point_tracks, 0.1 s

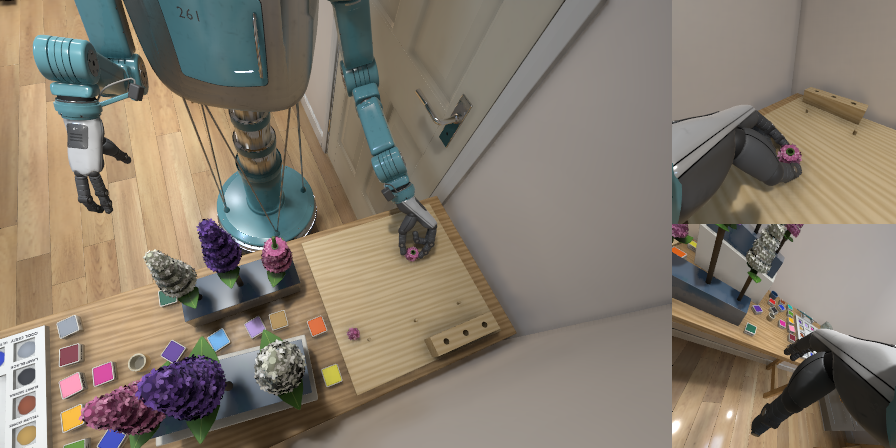R -442 -83 654, -10 44 89, -7 89 -45, 96, tips 15 -12 123, 21 106 124, 4 106 125. L 190 69 809, -18 93 31, -98 -19 -2, 16, tips 15 -25 124, 15 -68 125, 7 -44 74. Base. Camera 761, 10 -44 -89
0: (78.2, 142.0, 0.546)
1: (124.9, 158.3, 0.679)
2: (103.3, 206.7, 0.628)
3: (0.015, -0.012, 0.123)
4: (0.021, 0.106, 0.124)
5: (0.004, 0.106, 0.125)
10: (424.8, 204.8, 0.771)
11: (404.7, 249.3, 0.808)
12: (418.8, 252.0, 0.809)
13: (0.015, -0.025, 0.124)
14: (0.015, -0.068, 0.125)
15: (0.007, -0.044, 0.074)
base: (0.000, 0.000, 0.000)

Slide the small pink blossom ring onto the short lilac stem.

10: (425.7, 203.5, 0.765)
11: (408.5, 249.0, 0.803)
12: (416.5, 250.5, 0.803)
13: (0.016, -0.037, 0.121)
14: (0.016, -0.057, 0.122)
15: (0.007, -0.044, 0.071)
